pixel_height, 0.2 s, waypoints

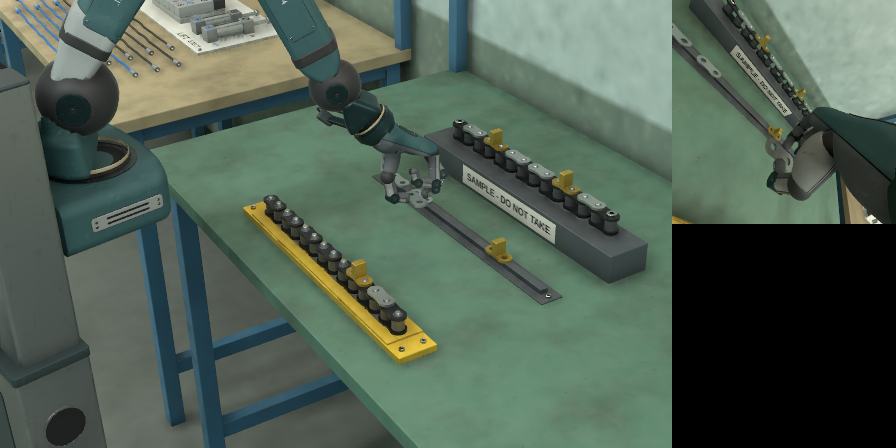R 85 827 1487, 8 97 -21, 93 0 37, 10, tips 17 29 107, 18 63 108, 6 44 67. Base. Camera 950, -2 50 87, 100 5 0

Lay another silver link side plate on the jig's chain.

R414201125500500500497t500501499i501495498 B456499523
